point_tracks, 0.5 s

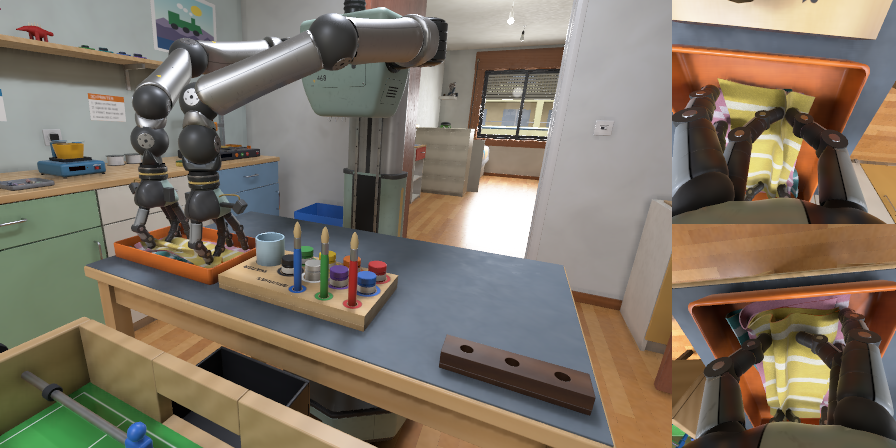R -423 38 850, -3 96 26, 46 -22 86, 27, tips 0 -23 144, 23 69 150, 0 21 146, -23 69 150. L -266 65 759, -1 95 31, -45 28 -85, 0, tips 0 10 146, 23 -78 145, 0 -7 148, -23 -77 145. Base. Camera 318, 2 -96 -29
0: (154.2, 189.4, 0.819)
1: (150.3, 241.3, 0.830)
2: (167.7, 236.3, 0.870)
3: (0.000, -0.023, 0.144)
4: (0.023, 0.069, 0.150)
5: (0.000, 0.021, 0.146)
6: (-0.023, 0.069, 0.150)
10: (205.2, 199.3, 0.721)
11: (207.9, 255.1, 0.751)
12: (214.8, 251.9, 0.768)
13: (0.000, 0.010, 0.146)
14: (0.023, -0.078, 0.145)
15: (0.000, -0.007, 0.148)
16: (-0.023, -0.077, 0.145)
base: (0.000, 0.000, 0.000)

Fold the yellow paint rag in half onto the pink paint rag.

0: (154.0, 190.0, 0.818)
1: (148.1, 242.5, 0.825)
2: (169.3, 236.4, 0.874)
3: (0.000, -0.033, 0.145)
4: (0.023, 0.068, 0.149)
5: (0.000, 0.022, 0.146)
6: (-0.023, 0.068, 0.149)
10: (205.4, 199.9, 0.721)
11: (208.1, 255.8, 0.751)
12: (215.0, 252.5, 0.767)
13: (0.000, -0.004, 0.140)
15: (0.000, 0.015, 0.137)
